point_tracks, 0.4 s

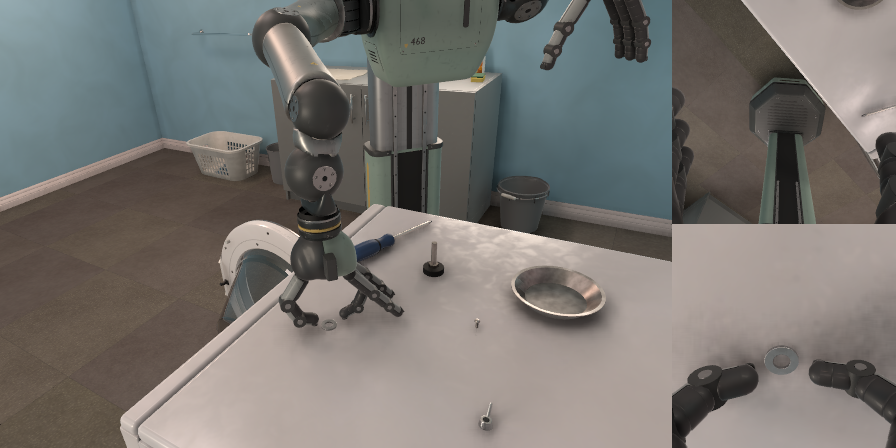R -9 144 728, 8 91 40, 97 -17 19, 31, tips 0 -26 129, 23 102 129, 0 23 131, -23 99 132. L 405 -268 772, 6 89 46, -97 16 -18, 126, tips 0 76 145, 23 -74 147, 0 -74 147, -23 -74 147. Camera 472, -6 -89 -46
0: (321.3, 248.0, 0.679)
1: (312.0, 323.1, 0.723)
2: (345.2, 316.0, 0.732)
3: (0.000, -0.026, 0.129)
4: (0.023, 0.102, 0.129)
5: (0.000, 0.023, 0.131)
6: (-0.023, 0.099, 0.132)
10: (604.9, -31.4, 0.716)
11: (549.2, 58.4, 0.759)
12: (630.1, 49.3, 0.785)
13: (0.000, 0.076, 0.145)
14: (0.023, -0.074, 0.147)
15: (0.000, -0.074, 0.147)
16: (-0.023, -0.074, 0.147)

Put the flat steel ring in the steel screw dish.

0: (321.7, 254.4, 0.684)
1: (312.4, 328.7, 0.728)
2: (345.4, 321.5, 0.737)
3: (0.000, -0.025, 0.129)
4: (0.023, 0.103, 0.129)
6: (-0.023, 0.103, 0.129)
10: (605.1, -31.4, 0.716)
11: (549.3, 58.4, 0.759)
12: (630.1, 49.3, 0.785)
